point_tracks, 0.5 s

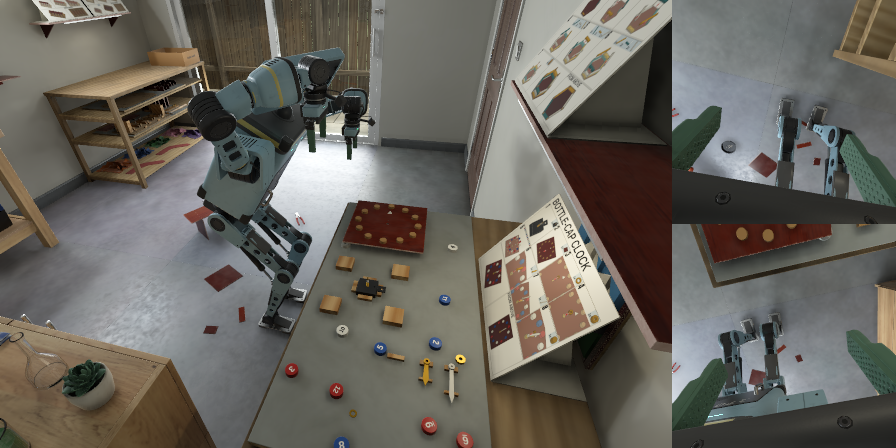R -57 -262 1097, 3 81 58, -24 57 -78, 110. L 73 -329 1575, 3 80 59, -24 58 -78, 110. Base. Camera 1606, -3 -81 -59
0: (314.6, 101.0, 1.027)
1: (322.3, 132.1, 1.148)
2: (310.9, 148.1, 1.046)
10: (351.3, 124.4, 1.504)
11: (348.2, 156.4, 1.524)
12: (354.1, 144.3, 1.625)
base: (0.000, 0.000, 0.000)

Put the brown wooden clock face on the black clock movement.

0: (314.6, 101.1, 1.027)
1: (322.4, 132.2, 1.148)
2: (311.0, 148.2, 1.046)
10: (363.2, 106.8, 1.431)
11: (359.8, 140.7, 1.452)
12: (365.1, 129.1, 1.553)
